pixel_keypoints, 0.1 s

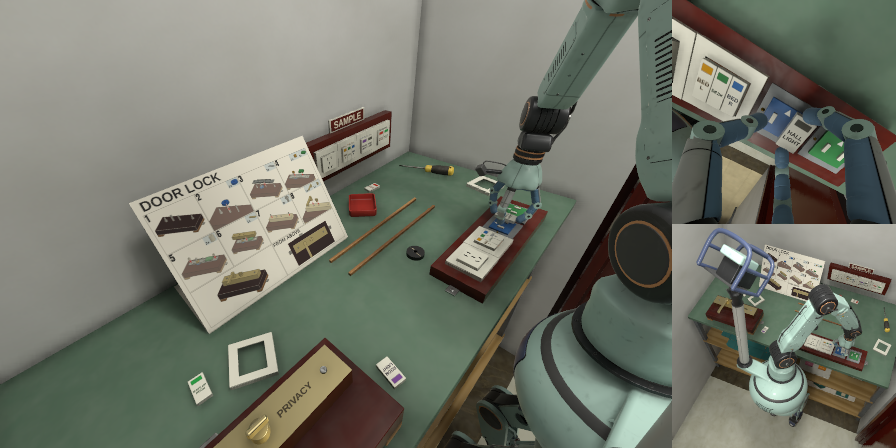R 439 -23 783, -2 83 55, 70 -38 60, 49, tips 0 -30 145, 31 15 146, -30 14 146. Base. Camera 547, -6 -80 -60

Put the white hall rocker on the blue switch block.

R683423500663493506671482494t500500501i493499498m507499498 B500500500
